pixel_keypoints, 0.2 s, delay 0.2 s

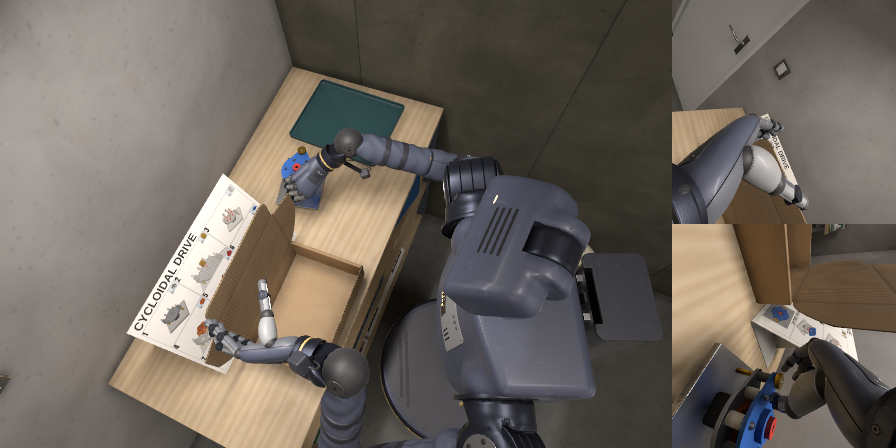R -118 -104 1257, -60 0 80, -42 85 -32, 22, tips 15 21 124, 15 72 125, 7 44 74, -10 40 66, -21 39 59. L -170 142 781, -50 -74 44, 78 -61 -13, 96, tips 15 12 123, 21 -106 124, 4 -106 125, -13 -107 122, -28 -104 102. Base. Camera 1198, -11 -39 -91

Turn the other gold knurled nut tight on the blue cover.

R481438500459436499454450501t501506501i501492501m500500501r500501500l501500500 L431712500 B500500500
